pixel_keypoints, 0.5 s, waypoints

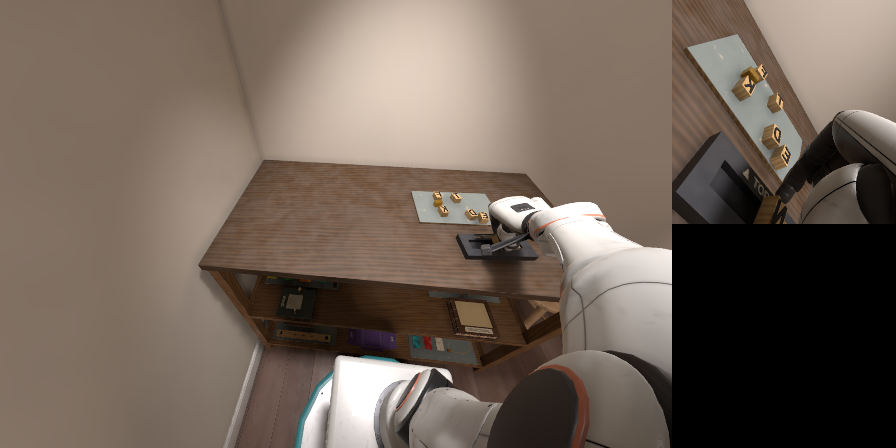R 476 41 646, 42 52 75, 1 -82 57, 15, tips 21 41 176, 21 91 178, 9 64 89, -15 61 79, -31 60 72. Base. Camera 546, 0 -70 -72

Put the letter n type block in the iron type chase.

R665482523663525511659517501t501512497i502488497m500500500r500501500l501499501 B500500500
